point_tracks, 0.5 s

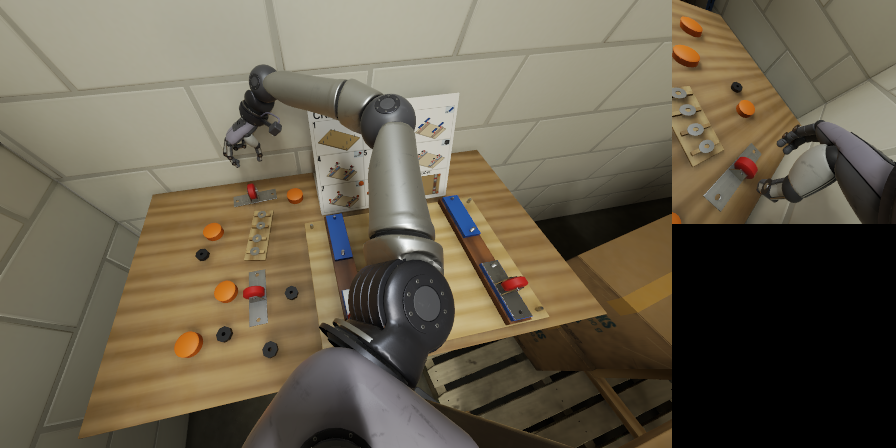R -240 -174 616, 0 54 84, -96 23 -14, 46, tips 13 10 104, 20 68 106, 5 68 106, -8 34 55. Base. Head -54 57. Camera 594, 0 -54 -84
0: (229.2, 117.8, 0.515)
1: (259.0, 156.8, 0.621)
2: (234.2, 161.3, 0.611)
3: (0.013, 0.010, 0.104)
4: (0.020, 0.068, 0.106)
5: (0.005, 0.068, 0.106)
6: (-0.008, 0.034, 0.055)
base: (0.000, 0.000, 0.000)
head: (-0.948, 0.999)

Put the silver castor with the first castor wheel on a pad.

0: (230.3, 117.4, 0.513)
1: (260.0, 156.6, 0.619)
2: (234.9, 161.1, 0.609)
4: (0.020, 0.068, 0.105)
5: (0.005, 0.069, 0.105)
base: (0.024, -0.003, 0.043)
head: (-0.946, 0.999)
